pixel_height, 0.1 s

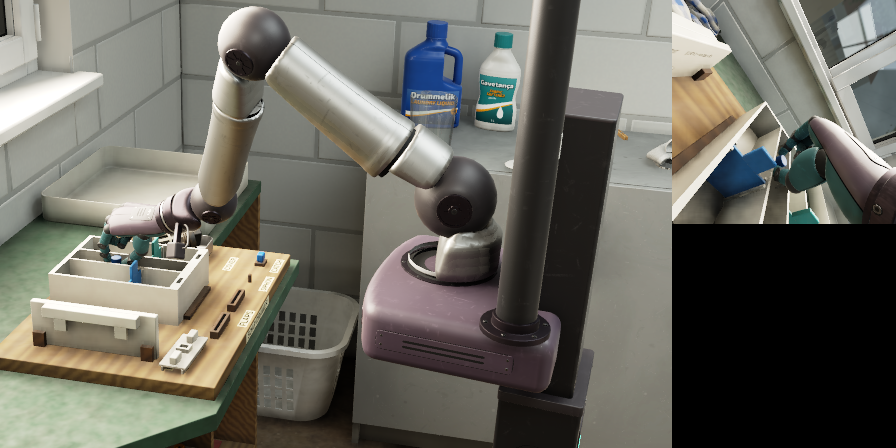R -354 726 1533, -35 86 37, -93 -37 -1, 7, tips 15 30 124, 16 61 126, 7 44 68, -10 41 60, -22 40 55. Base. Camera 819, 2 39 92, 100 -4 0

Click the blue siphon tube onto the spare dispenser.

R115257095495501497502t500498500i500502500m500500500r500500500l501500499
